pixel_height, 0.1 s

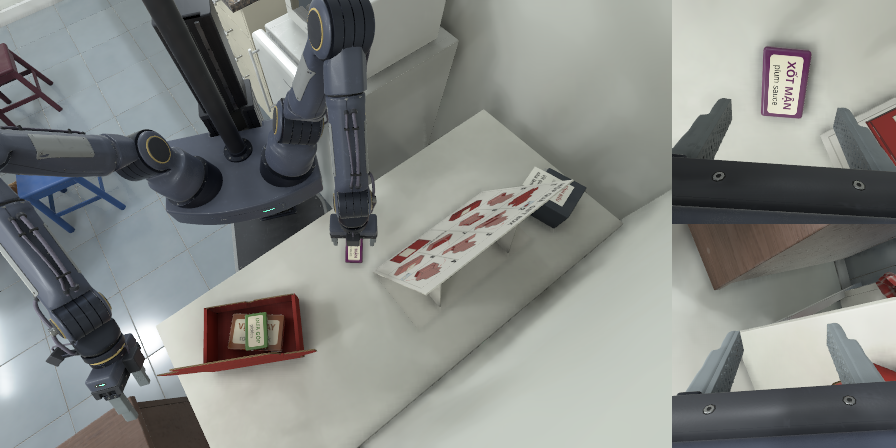R -456 749 -39, 12 78 -61, -23 62 75, 70. L -5 841 328, 0 100 -1, 100 0 -4, 86. Base. Camera 920, -6 91 41, 100 6 0

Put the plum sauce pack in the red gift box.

L353241074 B500500500
